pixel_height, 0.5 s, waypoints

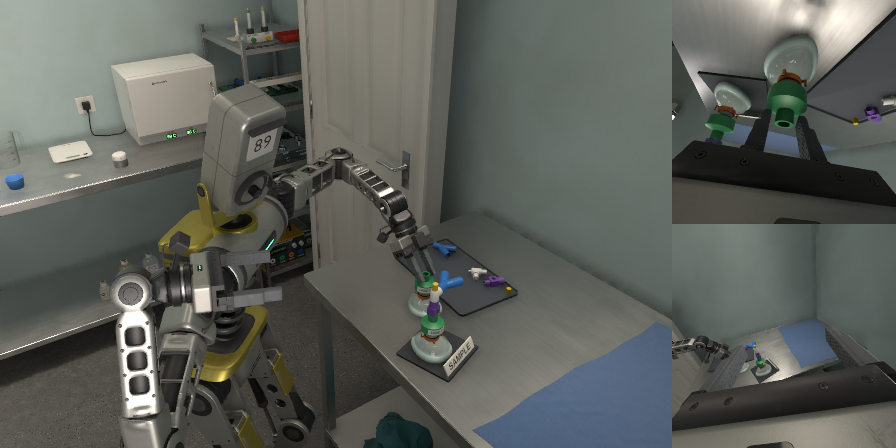R -125 514 723, 96 8 26, 26 -7 -96, 110. L 216 864 1196, 39 82 -43, 75 -1 66, 35. Base. Camera 981, -1 51 86, 100 3 0

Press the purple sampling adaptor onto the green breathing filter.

R267273466 L424259156495485509507 B500500500
